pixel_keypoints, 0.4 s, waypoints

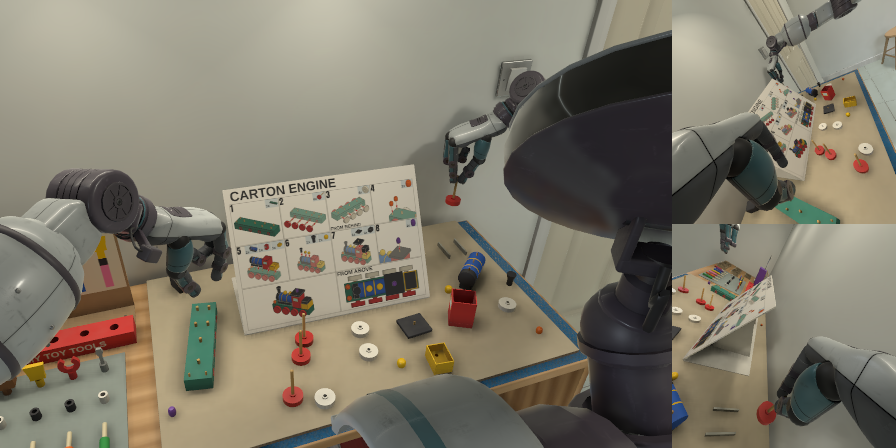R 297 -118 1304, -14 81 57, -99 -15 -2, 0, tips 21 45 153, 25 65 155, 9 54 81. L -215 90 873, 1 77 64, -62 51 -60, 12, tips 21 -35 153, 24 -80 155, 9 -55 93. Base. Camera 822, 2 -83 -56

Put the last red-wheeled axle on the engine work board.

R632338430621411433613409433t501507498i501493498m500501499 L356496499361588500376572500t501501500i500500499m500500500 B500500500
